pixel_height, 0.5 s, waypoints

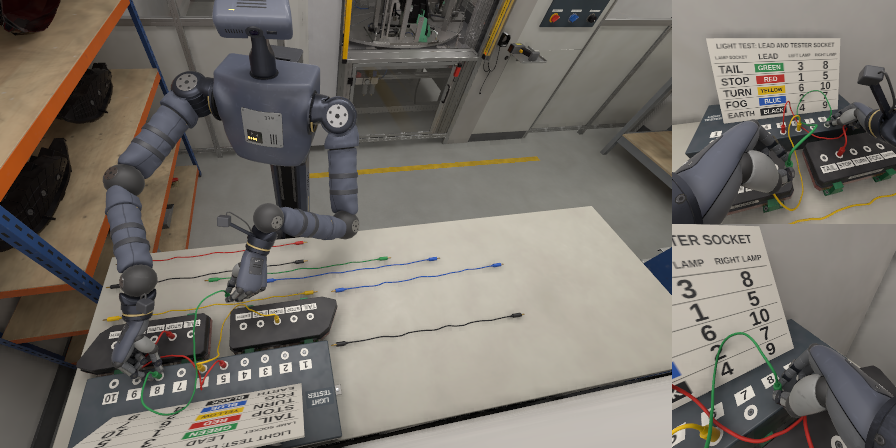R -383 799 150, 47 79 -40, -64 0 -76, 0, tips 16 36 124, 16 57 126, 7 45 65, -10 42 58, -22 40 53. L -226 725 317, -58 80 -15, -26 0 97, 2, tips 14 -35 125, 16 -58 126, 6 -45 63, -10 -43 57, -22 -42 51. Base. Camera 908, 5 79 61, 100 -6 0

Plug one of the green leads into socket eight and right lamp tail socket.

R147367129502500501508t499495500i499506500m499499509r500498509l501499506 L227293183500500500498t501490498i502510497m500500500r500500500l500500500 B500500500
